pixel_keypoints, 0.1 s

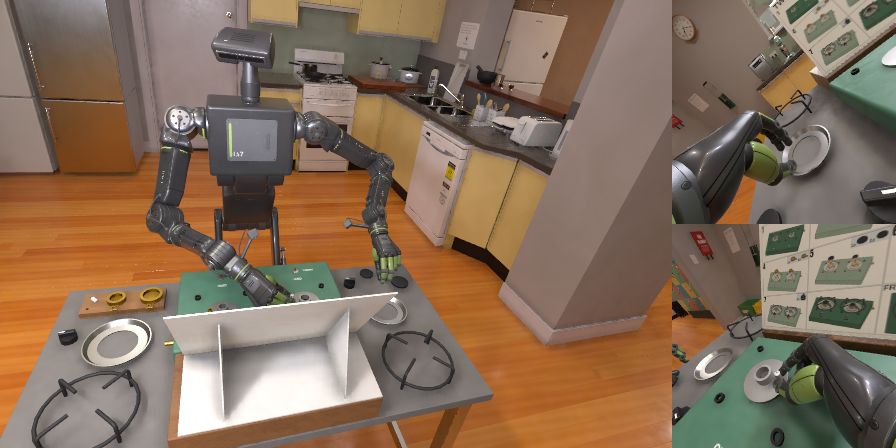R -129 207 1042, 65 44 61, 42 46 -78, 0, tips 16 37 124, 16 57 125, 7 44 66, -10 42 59, -21 41 53. L 147 171 1185, 2 99 10, -29 -9 95, 21, tips 15 -29 125, 23 -65 126, 6 -65 125, -10 -40 66, -21 -39 60. Camera 799, 11 -86 -50

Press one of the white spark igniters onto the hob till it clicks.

R420587501452605501454612501t500514495i502487495m500500500r500500499l500500500 L545523500544577496547580504t500500500i500499500m500500500r500500500l501500499
